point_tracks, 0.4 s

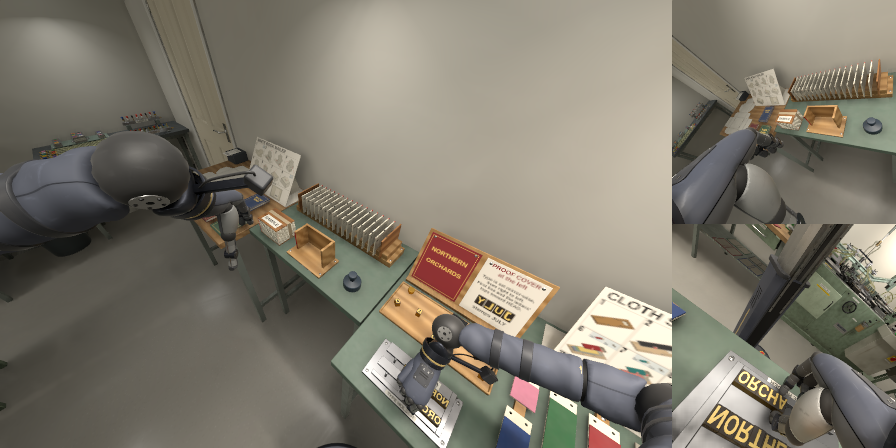R 203 454 582, 0 76 64, -68 47 -56, 13, tips 15 28 124, 16 65 125, 7 45 63, -10 43 56, -22 41 51. L -182 29 426, 0 76 64, 10 64 -76, 96, tips 15 12 123, 21 -106 124, 4 -106 125, -13 -107 122, -28 -104 102. Base. Camera 1617, 0 -76 -65
0: (425.3, 383.8, 0.504)
1: (416.3, 392.1, 0.591)
2: (410.2, 403.6, 0.572)
3: (0.015, 0.028, 0.124)
4: (0.016, 0.065, 0.125)
5: (0.007, 0.045, 0.063)
6: (-0.010, 0.043, 0.056)
7: (-0.022, 0.041, 0.051)
10: (218.1, 182.7, 0.349)
11: (231.5, 261.8, 0.382)
12: (245.6, 219.1, 0.470)
13: (0.015, 0.012, 0.123)
14: (0.021, -0.106, 0.124)
15: (0.004, -0.106, 0.125)
16: (-0.013, -0.107, 0.122)
17: (-0.028, -0.104, 0.102)
base: (0.000, 0.000, 0.000)

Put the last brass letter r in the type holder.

0: (425.8, 383.2, 0.502)
1: (416.6, 391.6, 0.588)
2: (410.4, 403.2, 0.570)
3: (0.015, 0.027, 0.124)
4: (0.016, 0.067, 0.125)
5: (0.007, 0.044, 0.069)
6: (-0.010, 0.042, 0.060)
7: (-0.022, 0.040, 0.054)
10: (218.0, 182.6, 0.349)
11: (231.5, 261.7, 0.382)
12: (245.6, 219.0, 0.471)
